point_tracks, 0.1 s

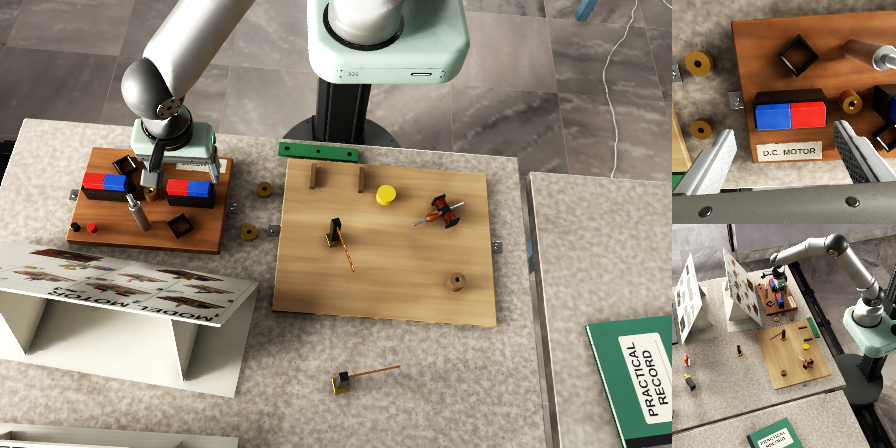R -242 -83 931, -5 40 92, -100 -5 -4, 82. Base. Camera 923, 6 -44 -90
0: (170.2, 132.2, 0.821)
1: (217.3, 173.8, 0.933)
2: (154.4, 170.6, 0.930)
base: (0.000, 0.000, 0.000)

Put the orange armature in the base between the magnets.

0: (185.2, 123.7, 0.793)
1: (236.8, 159.6, 0.907)
2: (172.6, 169.0, 0.902)
